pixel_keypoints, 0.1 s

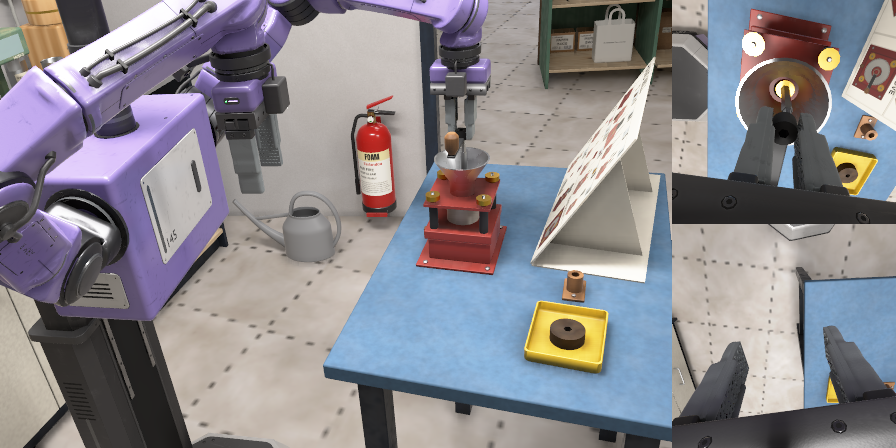R -94 -68 827, 11 86 49, 22 -51 83, 66. L 222 -166 1173, 11 86 49, 93 8 -36, 21. Base. Camera 710, -11 -86 -50

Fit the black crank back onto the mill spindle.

R408279500 L624261500631360503619360497 B500500500
